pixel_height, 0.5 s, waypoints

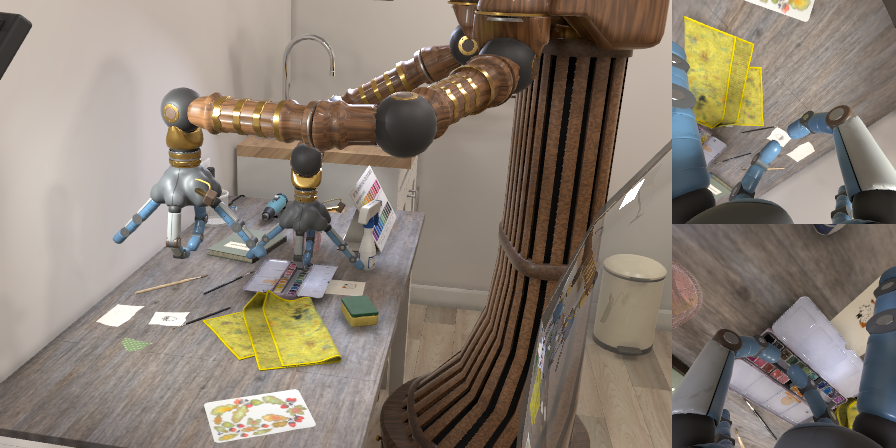R -62 723 1758, 0 100 -2, -18 -2 -98, 21, tips 0 -20 163, 145 0 159, 0 20 163, -145 0 158. L -274 529 1339, 0 100 1, -19 0 -98, 20, tips 0 20 163, 146 0 157, 0 -20 163, -146 0 157. Base. Camera 749, 1 33 95, 100 -3 0

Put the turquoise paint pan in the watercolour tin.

R281233092499509500501t500500500i502500498m500500500r500500500 L188252219500500500500t500500500m500500500r501500500 B500500500
